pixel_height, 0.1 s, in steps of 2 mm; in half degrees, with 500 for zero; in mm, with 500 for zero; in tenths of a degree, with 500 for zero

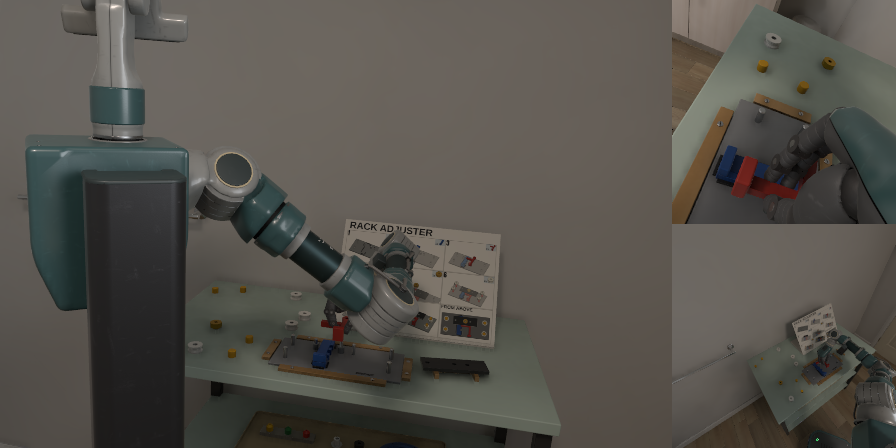R 46 532 1206, -8 97 -23, -95 -1 32, 7, tips 15 34 125, 24 55 126, 6 57 125, -10 42 56, -22 42 51. Base. Camera 1478, 2 23 97, 100 -7 0

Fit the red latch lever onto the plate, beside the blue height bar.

R349339463499485500493t503516495i498491497m500493497r500500500l501499501 B500500500
